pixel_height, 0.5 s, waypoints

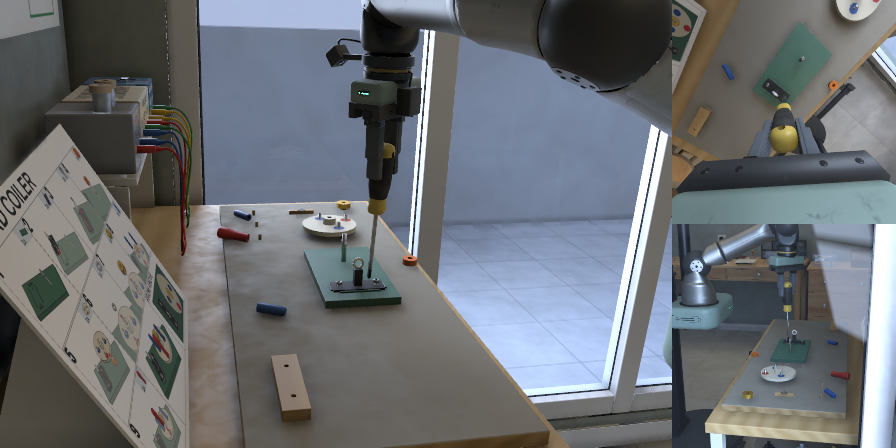R 72 218 880, 0 100 0, 57 0 82, 32. Base. Camera 429, 1 32 95, 100 -3 0

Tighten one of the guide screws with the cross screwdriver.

R382166211500384500491
